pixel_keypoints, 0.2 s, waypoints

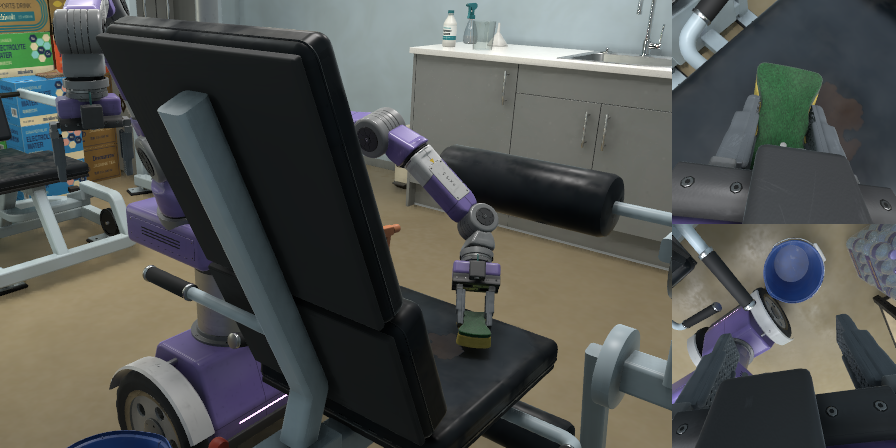R -401 -90 1139, -1 94 34, -90 14 -41, 94. L 278 196 1369, -12 89 -45, -99 -7 14, 45. Camera 1257, 2 -94 -34

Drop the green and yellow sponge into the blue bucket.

R253311501295413501225424500 L628491514612567514641570515
